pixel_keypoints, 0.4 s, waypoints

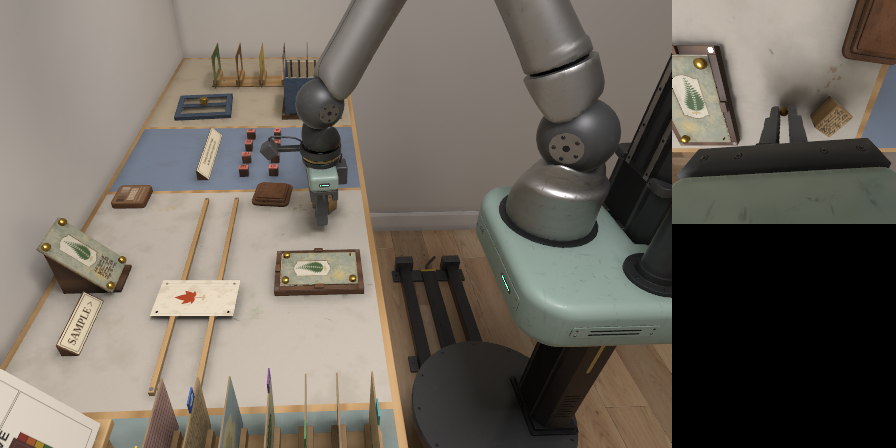R -27 -16 886, -1 78 63, -13 -62 77, 11. Base. Camera 574, 1 -78 -63

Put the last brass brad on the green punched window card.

R507425417507518428505507420 B500500500
